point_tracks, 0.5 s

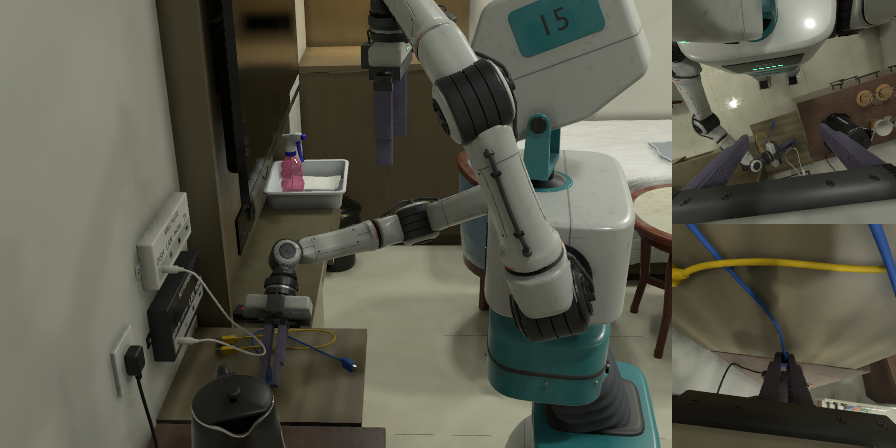R -126 298 1472, -8 89 -45, 99 3 -13, 11. L 90 -130 1235, 4 91 42, -23 42 -88, 128. Base. Camera 909, -4 -91 -42
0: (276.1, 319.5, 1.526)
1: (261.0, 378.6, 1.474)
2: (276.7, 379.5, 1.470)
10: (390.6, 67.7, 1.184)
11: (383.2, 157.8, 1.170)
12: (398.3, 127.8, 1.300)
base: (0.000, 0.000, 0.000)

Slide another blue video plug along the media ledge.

0: (306.1, 313.4, 1.550)
1: (309.3, 371.8, 1.495)
2: (319.7, 370.4, 1.497)
